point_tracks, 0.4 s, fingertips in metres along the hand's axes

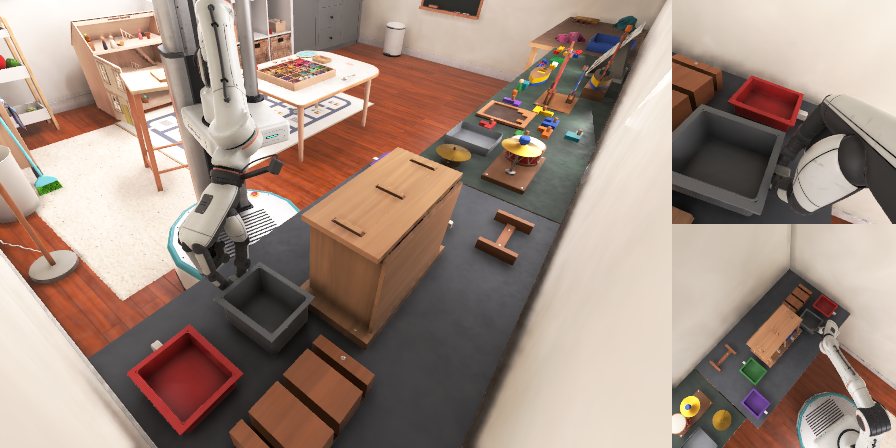R -207 113 715, 22 86 47, -62 49 -61, 0, tips 21 50 176, 23 81 177, 9 61 93, -14 58 83, -30 58 75. Base. Camera 632, 6 -75 -66
0: (210.7, 228.5, 0.659)
1: (237.2, 275.8, 0.721)
2: (229.3, 281.5, 0.709)
3 thumb: (0.021, 0.050, 0.176)
4 index: (0.023, 0.081, 0.177)
5 middle: (0.009, 0.061, 0.093)
6 ring: (-0.014, 0.058, 0.083)
7 little: (-0.030, 0.058, 0.075)
base: (0.000, 0.000, 0.000)

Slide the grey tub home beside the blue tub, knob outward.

0: (208.5, 222.1, 0.652)
1: (235.4, 270.4, 0.714)
2: (227.4, 276.1, 0.702)
3 thumb: (0.024, 0.071, 0.169)
4 index: (0.027, 0.062, 0.170)
5 middle: (0.009, 0.063, 0.090)
6 ring: (-0.015, 0.061, 0.080)
7 little: (-0.030, 0.059, 0.073)
